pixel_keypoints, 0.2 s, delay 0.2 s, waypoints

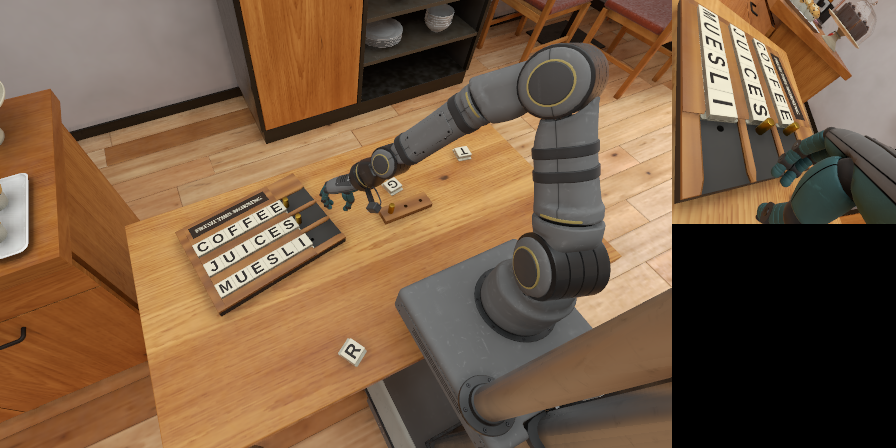R 4 -45 893, 0 52 86, -95 -26 16, 25, tips 12 20 105, 20 58 105, 6 58 105. Base. Camera 794, 0 -55 -84

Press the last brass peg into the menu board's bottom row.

R547418509552468508531461510t500500500i500499500m499500500 B500500500
